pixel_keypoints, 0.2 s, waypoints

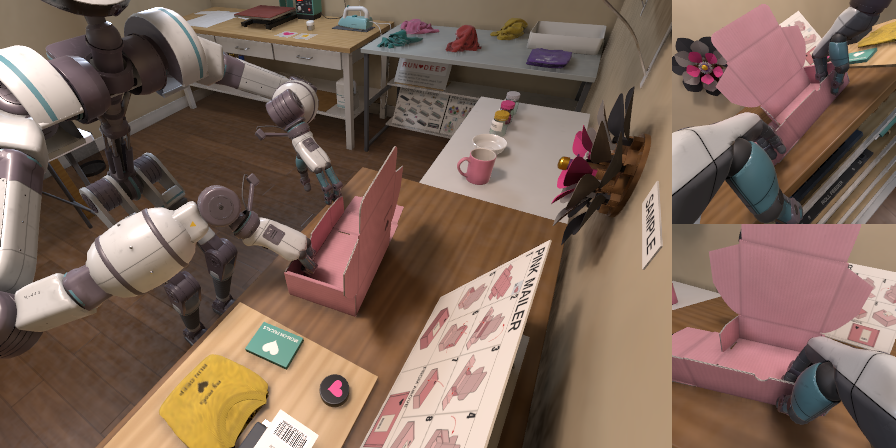R -81 89 893, 24 50 83, 85 31 -43, 0, tips 21 50 152, 29 66 154, 6 70 153. L -51 -95 1067, 11 77 62, -69 -39 61, 80, tips 21 -7 153, 29 -108 155, 6 -108 154. Base. Camera 698, -6 -74 -67

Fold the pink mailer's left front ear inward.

R449520503463551502470555503t504523490i500484492m500494497 L482408506476451507501470502t500500500i500500500m500500500 B500500500
